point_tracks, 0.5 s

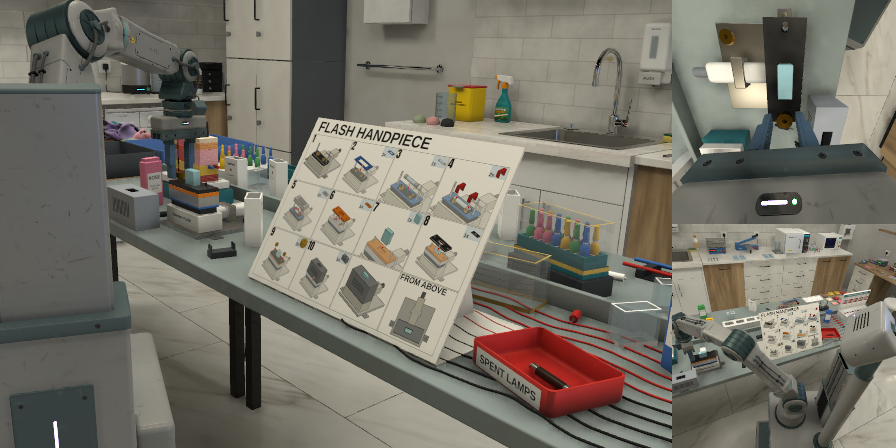R -337 -113 1462, -3 97 25, -69 16 -70, 32. Base. Camera 384, 2 -97 -25
0: (177.8, 114.8, 1.432)
1: (189.6, 169.5, 1.481)
2: (168.9, 172.0, 1.444)
base: (0.000, 0.000, 0.000)

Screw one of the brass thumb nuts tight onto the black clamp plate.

0: (177.9, 114.5, 1.431)
1: (179.7, 168.3, 1.486)
2: (178.9, 172.6, 1.436)
